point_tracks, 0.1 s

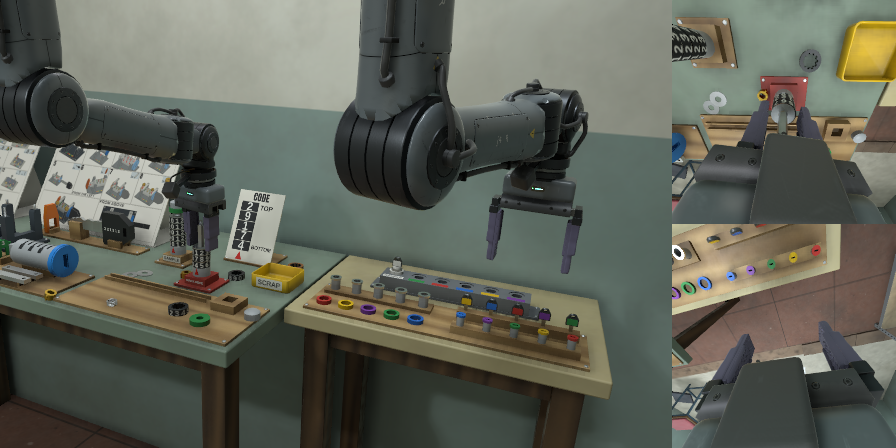R 286 49 798, -5 96 27, 90 16 -40, 94. L -275 36 1102, -3 94 33, 85 20 -49, 42. Base. Camera 1244, 5 -96 -27
0: (539.8, 176.3, 0.765)
1: (488.3, 248.6, 0.821)
2: (568.3, 263.0, 0.775)
10: (198.2, 184.0, 1.062)
11: (212.4, 243.7, 1.087)
12: (190.6, 237.1, 1.117)
base: (0.000, 0.000, 0.000)

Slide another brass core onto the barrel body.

0: (539.8, 176.2, 0.765)
1: (488.3, 248.5, 0.821)
2: (568.4, 262.8, 0.775)
10: (197.7, 182.5, 1.060)
11: (211.9, 242.3, 1.085)
12: (190.1, 235.8, 1.116)
